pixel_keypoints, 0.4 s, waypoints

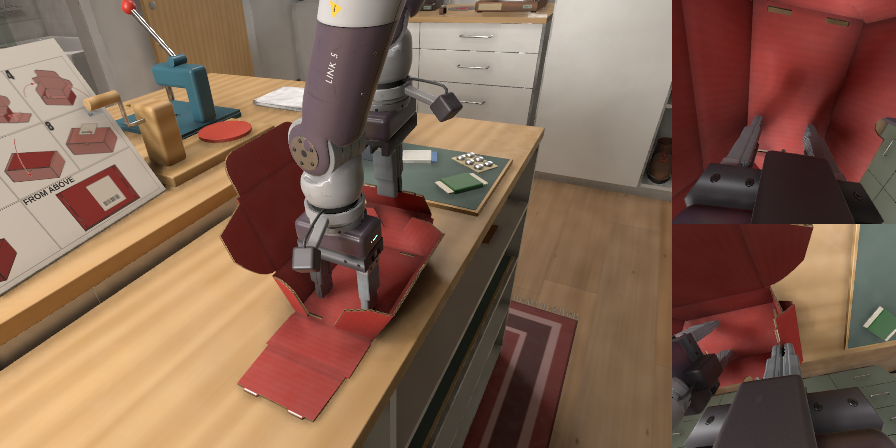R 77 -56 625, 12 80 59, 50 -56 66, 5. L 14 93 586, 10 81 58, 85 23 -47, 59. Base. Camera 407, -7 -84 -53

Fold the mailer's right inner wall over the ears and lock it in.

R549327507548451508554441503 L502502507539623506486594509 B500500500
